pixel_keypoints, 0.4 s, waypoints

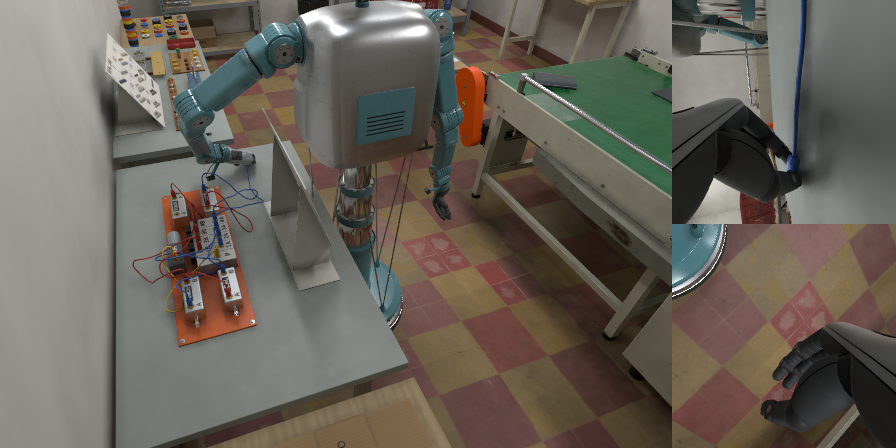R 464 -30 1883, 44 89 6, -18 2 98, 25, tips 15 27 124, 21 67 125, 4 67 126. L -336 -238 1733, 6 1 100, -100 8 6, 2, tips 12 -34 124, 16 -57 125, 6 -45 63. Base. Camera 1795, 2 -75 -67

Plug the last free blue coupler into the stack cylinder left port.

R597450500612488497606488503t500500500i500500500m500500499 L403390490411399490413398491t504490497i502511496m500500500 B500500500
